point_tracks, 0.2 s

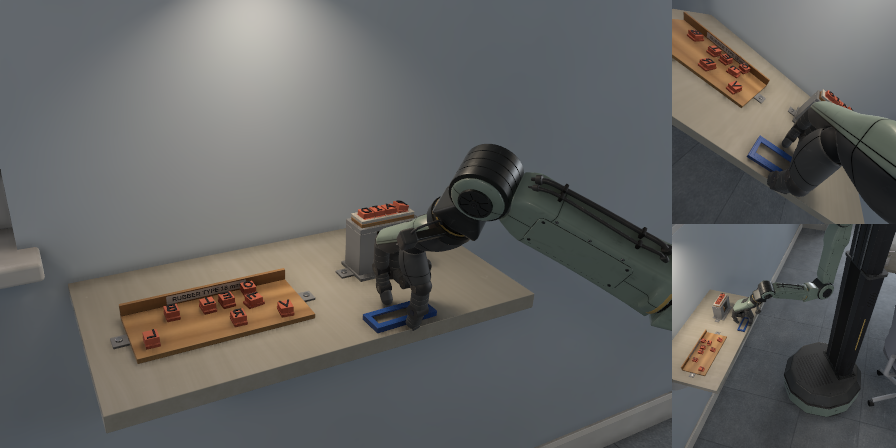R 91 116 941, -3 90 43, -47 -39 79, 30, tips 19 22 149, 19 90 150, 8 52 89, -13 48 79. Base. Camera 511, 1 -91 -41
0: (404.8, 228.6, 0.890)
1: (408.6, 312.7, 0.921)
2: (389.4, 295.8, 0.961)
3: (0.019, 0.022, 0.149)
4: (0.019, 0.090, 0.150)
5: (0.008, 0.052, 0.089)
6: (-0.013, 0.048, 0.079)
base: (0.000, 0.000, 0.000)

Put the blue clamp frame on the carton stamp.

0: (404.3, 230.5, 0.891)
1: (405.4, 311.8, 0.928)
2: (392.3, 300.3, 0.956)
3: (0.019, 0.028, 0.149)
4: (0.019, 0.086, 0.150)
5: (0.008, 0.052, 0.088)
